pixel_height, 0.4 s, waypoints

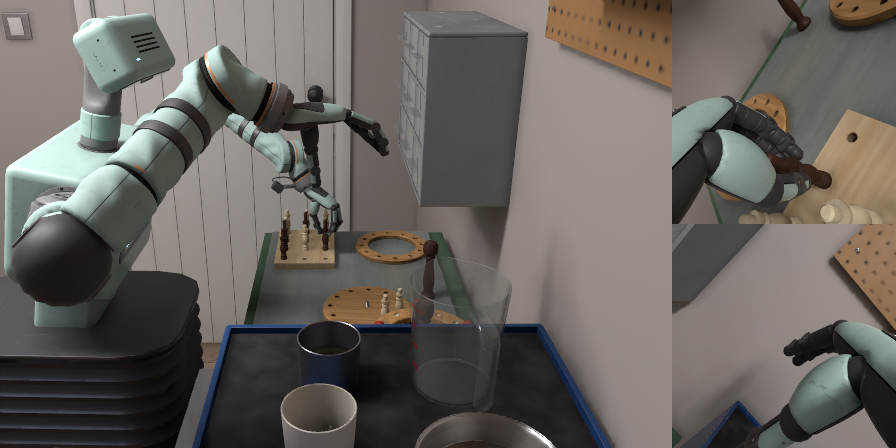R 16 265 836, 43 90 8, 89 -43 17, 81, tips 13 -10 103, 18 89 104, 3 90 105. L -27 629 1445, 0 100 0, -96 0 29, 11, tips 13 -27 104, 20 -50 105, 5 -50 105. Base. Camera 710, 0 39 92, 100 0 0

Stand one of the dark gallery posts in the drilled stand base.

R347163444t500500500i500500500m500500500 L326221107500500500489t501492497i499504499m500504499 B500500500
